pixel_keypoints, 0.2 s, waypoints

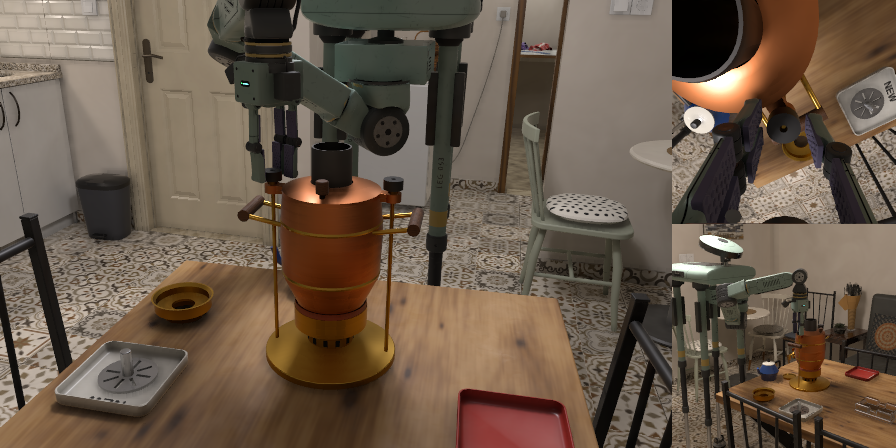R -92 -83 859, -1 94 35, -68 25 -69, 37. Base. Camera 522, 1 -94 -35

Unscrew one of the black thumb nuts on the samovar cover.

R433286500445409492425416508 B500500500
